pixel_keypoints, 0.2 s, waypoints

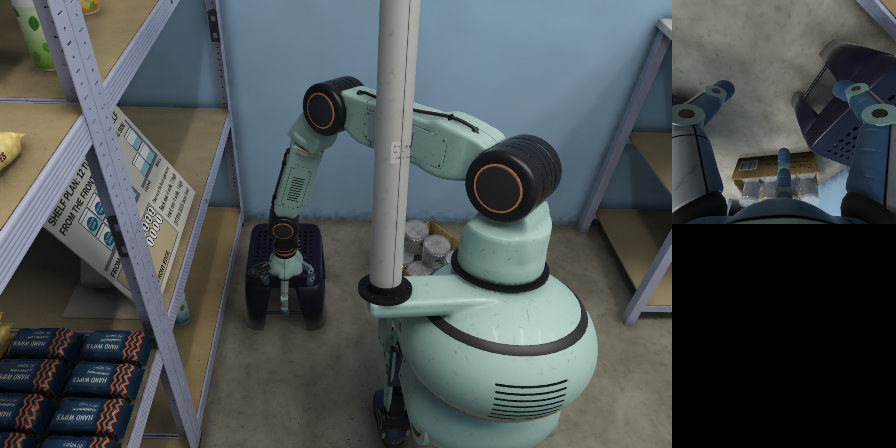R -132 179 1485, -3 74 67, 0 -67 74, 120, tips 0 -68 147, 59 33 147, -59 34 146. Base. Camera 1393, 2 -75 -66

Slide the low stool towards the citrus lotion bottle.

R449551500448630498452568502i500500500m499500500 B529521499
